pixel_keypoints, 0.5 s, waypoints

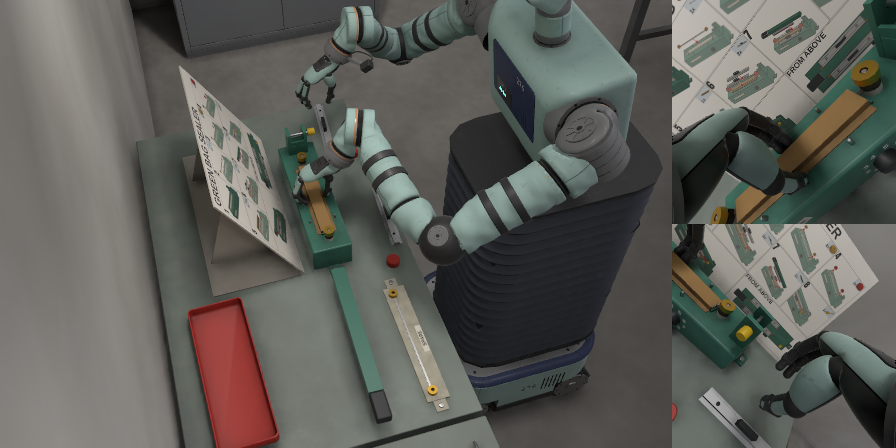R -40 -280 1693, 3 64 77, -96 22 -15, 33, tips 12 17 105, 18 62 105, 3 62 105. L -45 -61 1588, 3 65 76, 96 -23 16, 35, tips 13 -15 104, 18 -64 105, 3 -63 105. Base. Camera 1245, -3 -64 -76

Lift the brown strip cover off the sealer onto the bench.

R479253500491314499471320500t500499500i500500500m500500500 L475397500488453500468460501t500495500i500506500m500505500 B500500500
